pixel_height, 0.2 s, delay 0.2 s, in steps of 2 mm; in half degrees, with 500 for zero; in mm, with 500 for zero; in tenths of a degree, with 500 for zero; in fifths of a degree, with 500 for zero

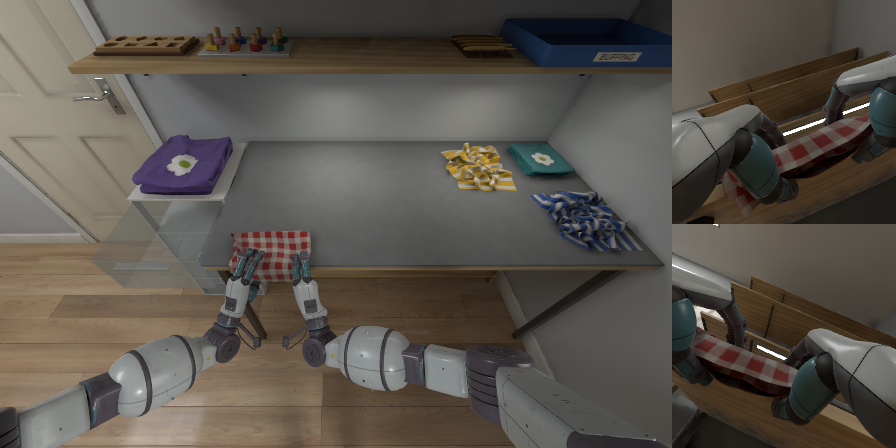R -113 705 453, -22 7 97, -1 -100 7, 37, tips 22 27 153, 30 84 154, 6 86 154. L -237 704 454, 33 7 94, -2 100 -7, 56, tips 21 -20 153, 29 -96 155, 5 -96 154. Base. Head 0 49. Camera 1494, 0 75 66, 100 0 0

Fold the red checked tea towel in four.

R298266395500500500486t500504499i500501500m500499500 L258266396500500500501t500500500i500500500m500500500 B500500500 E499500
